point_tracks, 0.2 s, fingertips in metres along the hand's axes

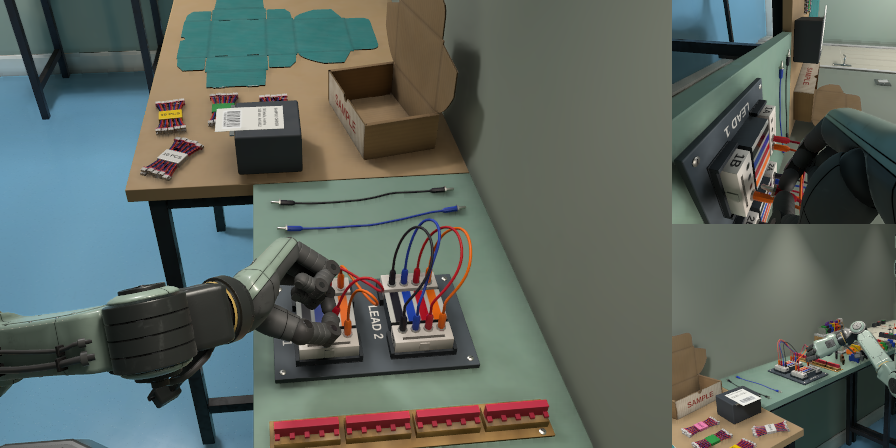R 4 106 758, 82 36 44, -10 -67 73, 0, tips 23 45 129, 25 65 131, 8 54 77, -13 51 68. Base. Camera 633, 1 -77 -64
0: (249.2, 280.2, 0.704)
1: (339.6, 320.0, 0.750)
2: (337.8, 306.8, 0.765)
3 thumb: (0.023, 0.045, 0.129)
4 index: (0.025, 0.065, 0.131)
5 middle: (0.008, 0.054, 0.077)
6 ring: (-0.013, 0.051, 0.068)
base: (0.000, 0.000, 0.000)

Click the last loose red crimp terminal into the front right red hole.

0: (247.4, 283.5, 0.708)
1: (339.9, 320.9, 0.751)
2: (338.3, 307.8, 0.766)
3 thumb: (0.023, 0.049, 0.126)
4 index: (0.026, 0.060, 0.129)
5 middle: (0.008, 0.053, 0.077)
